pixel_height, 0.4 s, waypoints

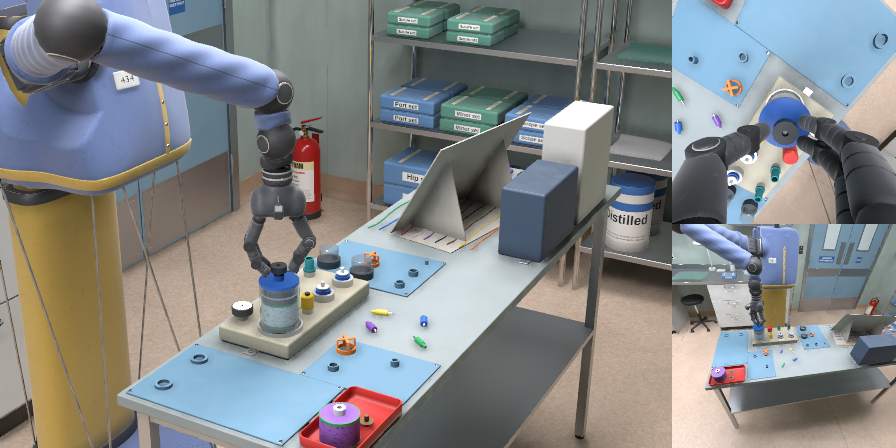R -117 904 1987, 0 100 1, -100 0 -1, 35, tips 0 -30 177, 15 28 179, -15 29 178. Base. Camera 1052, 0 38 92, 100 0 0

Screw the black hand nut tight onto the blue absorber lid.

R278261148500409500500t500500500i500500500m500499500 B500500500
